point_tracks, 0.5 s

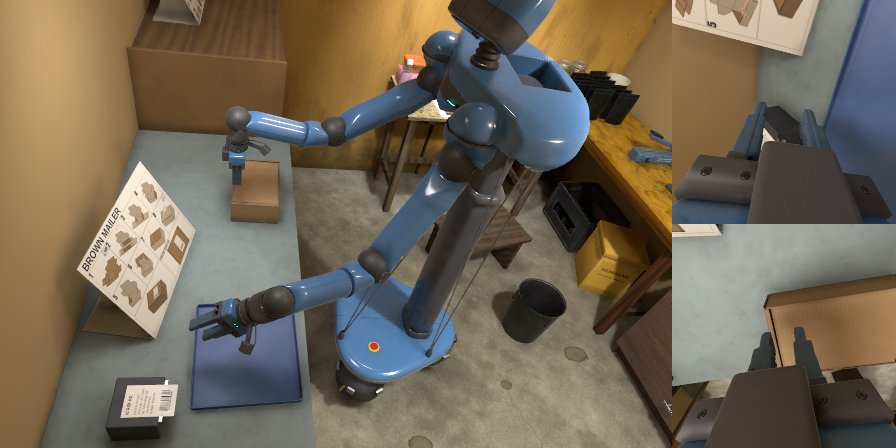R -324 -150 1550, -16 71 69, -11 -70 70, 25. L -336 263 1181, -90 35 27, 44 62 65, 42. Base. Camera 1983, 16 -71 -69
0: (236.6, 147.1, 1.467)
1: (235.8, 181.5, 1.534)
2: (236.3, 172.8, 1.566)
10: (240.7, 314.2, 1.148)
11: (207.8, 334.2, 1.201)
12: (192.3, 322.5, 1.161)
base: (0.000, 0.000, 0.000)

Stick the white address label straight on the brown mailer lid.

0: (236.8, 146.8, 1.468)
1: (236.0, 181.2, 1.535)
2: (236.5, 172.5, 1.566)
10: (241.0, 313.6, 1.148)
11: (208.0, 333.7, 1.201)
12: (192.5, 321.8, 1.161)
base: (0.012, 0.108, 0.044)
